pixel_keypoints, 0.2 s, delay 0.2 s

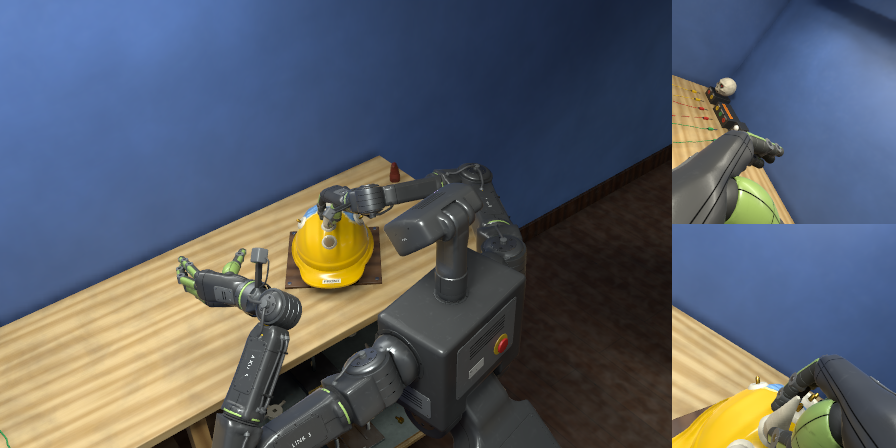R -24 -14 2023, -19 60 78, -53 -73 43, 15, tips 14 31 124, 22 59 126, 8 63 125, -10 43 56, -22 41 51. L -243 68 1497, -20 -45 87, 98 -16 14, 96, tips 15 12 123, 21 -106 124, 4 -106 125, -13 -107 122, -28 -104 102. Base. Camera 1422, -8 -79 -61

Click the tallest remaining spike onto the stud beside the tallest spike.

R500446498493494500489484497t500499500i500501500m499501500r500500501l500500500 L381598499 B500500500
